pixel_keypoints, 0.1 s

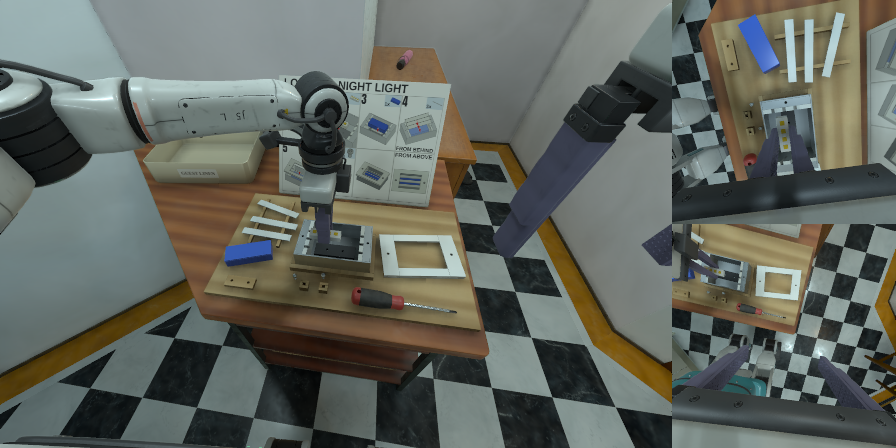R 227 18 234, 0 67 74, 100 5 -4, 128. L -22 17 527, 0 68 73, 14 -73 67, 19. Base. Head 4 48. Camera 1299, 0 -67 -74

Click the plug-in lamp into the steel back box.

R882333499665522499833534500 L497439512498502500497513524 B500500500
